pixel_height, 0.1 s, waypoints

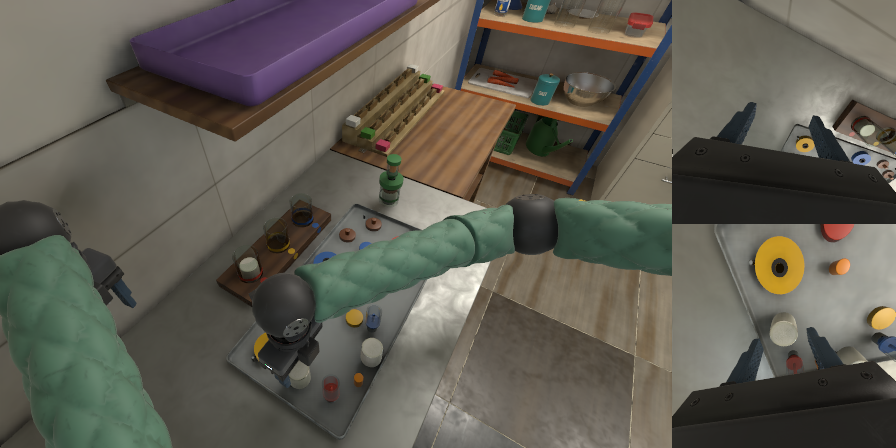R -77 649 260, 0 100 0, 54 0 84, 62. L -370 521 276, 0 100 1, 38 0 93, 75. Base. Camera 725, -1 73 69, 100 1 0

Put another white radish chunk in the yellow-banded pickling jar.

R297366061501500500500 L107321204499500500500 B500500500
